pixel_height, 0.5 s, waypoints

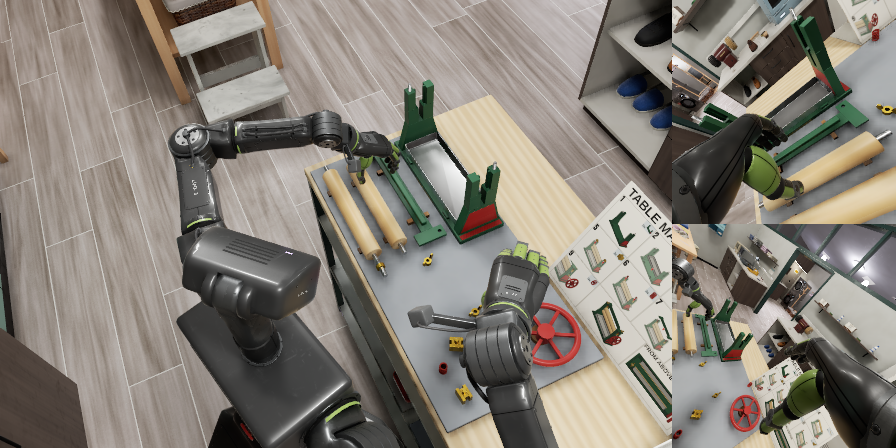R 162 835 429, 12 94 32, 35 -34 87, 96, tips 15 -12 123, 21 106 124, 4 106 125, -13 107 122, -28 104 102. L -21 1156 928, 0 100 1, -92 1 -38, 63, tips 15 -4 124, 21 -82 125, 4 -83 125, -13 -83 122, -27 -85 109. Base. Camera 1310, -9 82 56, 99 11 0

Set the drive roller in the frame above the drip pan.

R501289475 L348199090500500500492t500493500i500500501m500501500r500500500l500500500 B500500500
